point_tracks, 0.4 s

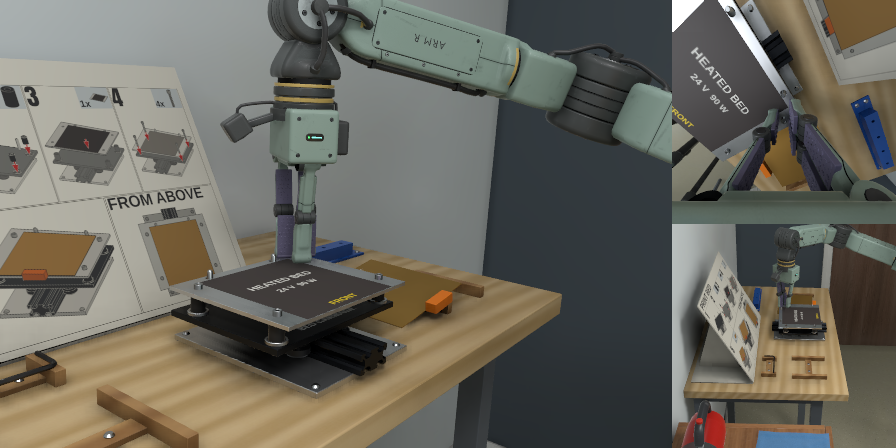R -41 22 724, -5 98 21, -34 -22 92, 13. Base. Camera 259, 5 -98 -21
0: (301.7, 133.1, 0.698)
1: (302.1, 246.8, 0.709)
2: (293.7, 239.6, 0.738)
base: (0.000, 0.000, 0.000)

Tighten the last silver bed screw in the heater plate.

0: (301.3, 133.0, 0.700)
1: (297.5, 245.0, 0.716)
2: (297.4, 240.6, 0.735)
